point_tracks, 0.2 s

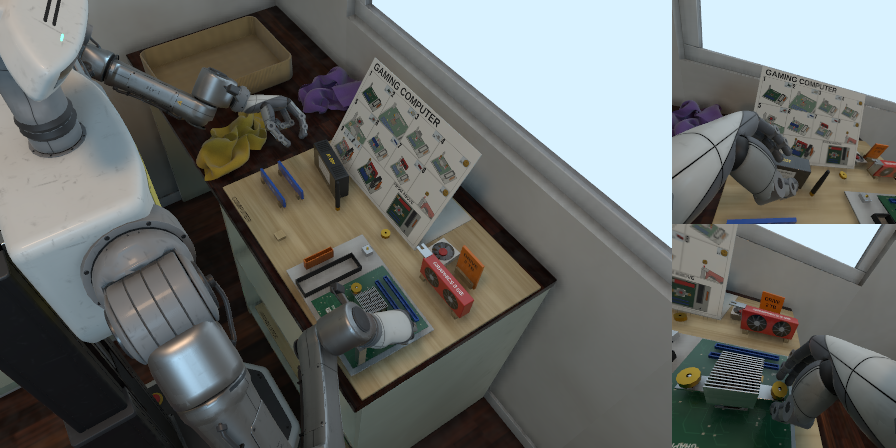R 109 233 1168, -5 39 92, 98 -17 13, 33, tips 15 26 134, 25 75 136, 7 75 136, -11 43 71. L -106 -220 1361, 52 84 16, -74 54 -41, 32, tips 15 -26 134, 26 -75 135, 7 -75 136, -11 -44 71. Base. Camera 1133, 0 -61 -79
0: (393.5, 317.5, 1.058)
1: (373.3, 332.5, 1.165)
2: (396.8, 327.9, 1.171)
3: (0.015, 0.026, 0.134)
4: (0.025, 0.075, 0.136)
5: (0.007, 0.075, 0.136)
6: (-0.011, 0.043, 0.071)
10: (267.6, 94.2, 1.341)
11: (285.2, 140.8, 1.350)
12: (301.1, 131.1, 1.371)
13: (0.015, -0.026, 0.134)
14: (0.026, -0.075, 0.135)
15: (0.007, -0.075, 0.136)
16: (-0.011, -0.044, 0.071)
base: (0.000, 0.000, 0.000)

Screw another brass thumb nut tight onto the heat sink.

0: (396.8, 317.1, 1.058)
1: (374.3, 334.3, 1.162)
2: (396.3, 326.2, 1.174)
5: (0.007, 0.075, 0.135)
10: (267.6, 94.2, 1.342)
11: (285.2, 140.7, 1.350)
12: (301.1, 131.1, 1.372)
13: (0.014, -0.025, 0.134)
15: (0.007, -0.074, 0.136)
